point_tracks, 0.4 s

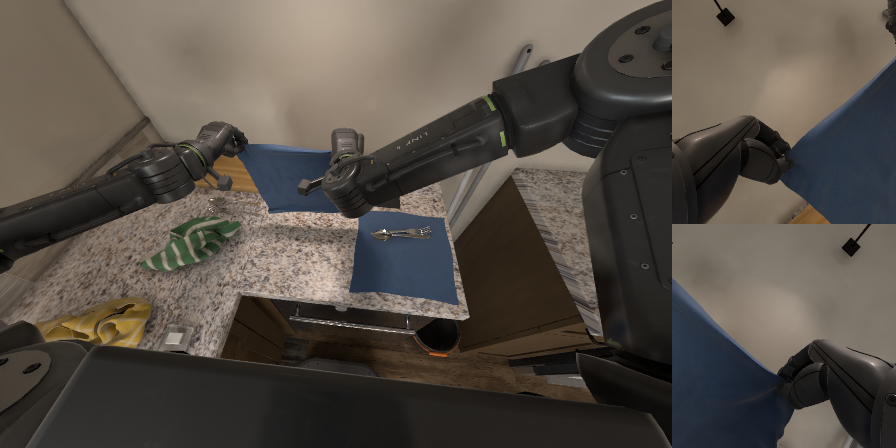R 8 -163 514, 0 -7 100, 0 -100 -7, 0, tips 11 41 101, 18 45 105, 3 47 105, -10 41 102, -23 42 92. L -222 -180 527, 16 -6 99, -19 98 9, 0, tips 13 -40 102, 19 -48 106, 4 -45 104, -11 -40 102, -23 -42 92. Base. Head 6 54. Camera 1541, 0 -58 -81
0: (339.8, 135.7, 0.394)
1: (338.7, 156.6, 0.515)
2: (338.6, 147.7, 0.513)
3: (0.011, 0.041, 0.101)
4: (0.018, 0.045, 0.105)
5: (0.003, 0.047, 0.105)
6: (-0.010, 0.041, 0.102)
7: (-0.023, 0.042, 0.092)
10: (203.3, 128.4, 0.409)
11: (240.1, 150.8, 0.528)
12: (241.4, 142.3, 0.526)
13: (0.013, -0.040, 0.102)
14: (0.019, -0.048, 0.106)
15: (0.004, -0.045, 0.104)
16: (-0.011, -0.040, 0.102)
17: (-0.023, -0.042, 0.092)
base: (0.000, 0.000, 0.000)
head: (0.100, 0.948)

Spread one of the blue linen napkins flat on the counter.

0: (339.8, 135.7, 0.395)
1: (338.7, 156.5, 0.515)
2: (338.7, 147.6, 0.514)
3: (0.017, 0.064, 0.086)
4: (0.016, 0.027, 0.096)
5: (0.004, 0.038, 0.100)
10: (203.4, 128.4, 0.409)
11: (240.2, 150.8, 0.528)
12: (241.5, 142.2, 0.526)
13: (0.017, -0.065, 0.085)
14: (0.016, -0.028, 0.096)
15: (0.004, -0.037, 0.100)
base: (-0.001, 0.000, 0.000)
